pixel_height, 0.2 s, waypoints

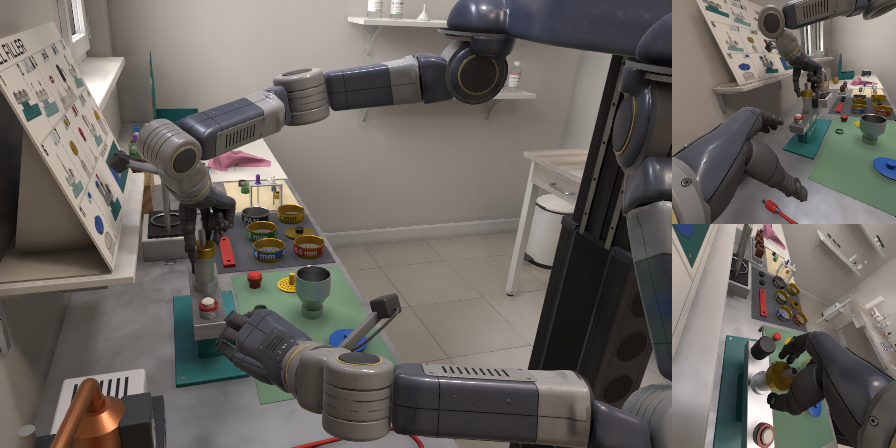R -214 421 838, 0 100 0, 22 0 98, 55, tips 15 11 124, 24 81 125, 6 82 125, -10 42 59, -22 40 54. L -59 444 585, -6 74 67, 82 42 -39, 96, tips 15 12 123, 21 -106 124, 4 -106 125, -13 -107 122, -28 -104 102. Base. Camera 619, 2 40 92, 100 -5 0

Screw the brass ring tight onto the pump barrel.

R202245199500500500503t500499500i499501500m500502500r500500502l501500503 L275347175 B500500500
